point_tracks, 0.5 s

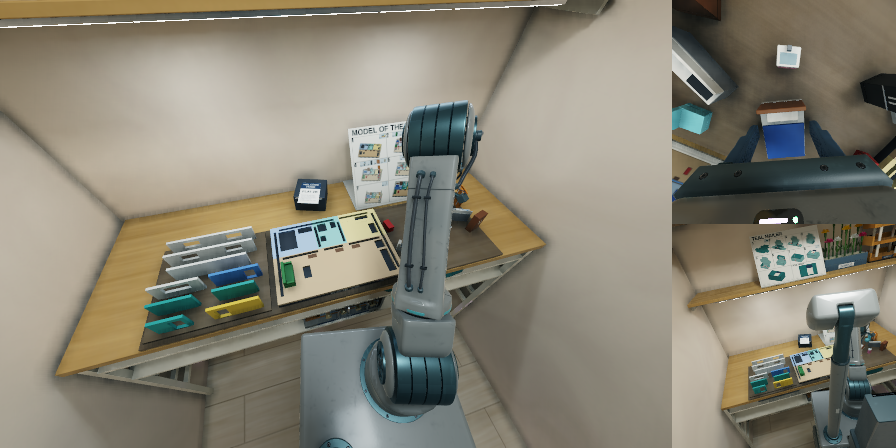R 327 -31 831, 0 65 76, -65 58 -50, 72. Base. Camera 645, 0 -65 -76
0: (433.7, 189.9, 0.741)
1: (428.4, 208.0, 0.854)
2: (417.2, 221.7, 0.809)
base: (0.000, 0.000, 0.000)

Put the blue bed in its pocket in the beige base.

0: (433.4, 190.8, 0.743)
1: (426.7, 210.5, 0.851)
2: (418.6, 220.5, 0.817)
